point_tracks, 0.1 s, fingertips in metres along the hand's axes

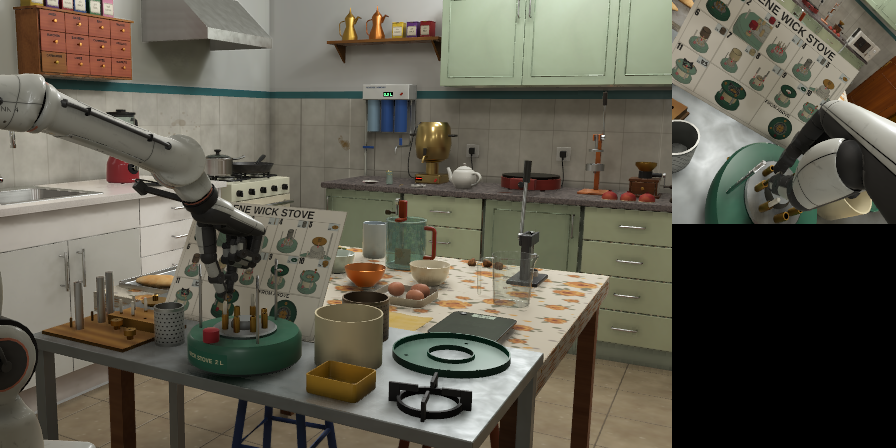R -216 121 1395, 1 98 19, 55 -17 82, 0, tips 23 55 177, 24 77 178, 9 63 89, -14 61 79, -31 59 72. Base. Camera 483, 1 -99 -15
0: (222.4, 224.5, 1.372)
1: (221.6, 285.6, 1.387)
2: (228.4, 283.2, 1.403)
3 thumb: (0.023, 0.055, 0.177)
4 index: (0.024, 0.077, 0.178)
5 middle: (0.009, 0.063, 0.089)
6 ring: (-0.014, 0.061, 0.079)
7 little: (-0.031, 0.059, 0.072)
base: (0.000, 0.000, 0.000)

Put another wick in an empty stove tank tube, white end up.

0: (222.6, 228.2, 1.374)
1: (221.6, 289.2, 1.388)
2: (228.5, 286.8, 1.405)
3 thumb: (0.026, 0.071, 0.171)
4 index: (0.026, 0.062, 0.172)
6 ring: (-0.015, 0.061, 0.079)
7 little: (-0.030, 0.058, 0.073)
